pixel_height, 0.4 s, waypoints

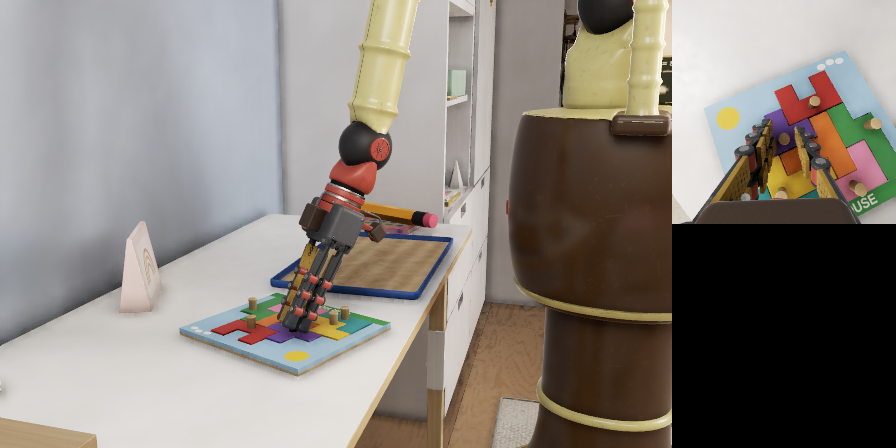R -68 356 987, -40 89 -22, -49 -1 87, 29. Camera 400, 0 22 98, 100 1 0

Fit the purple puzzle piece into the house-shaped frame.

R292303059500500500501
